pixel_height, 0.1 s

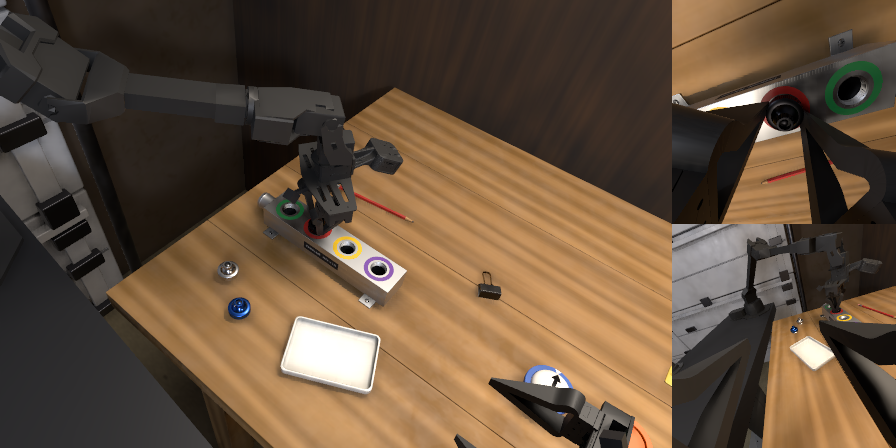R 173 415 149, -77 11 63, 63 3 77, 66. L 27 557 497, 1 100 0, -32 0 95, 31. Camera 610, 7 74 66, 100 -9 0

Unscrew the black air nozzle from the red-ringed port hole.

R484416195500500500500 L319221053499449500496
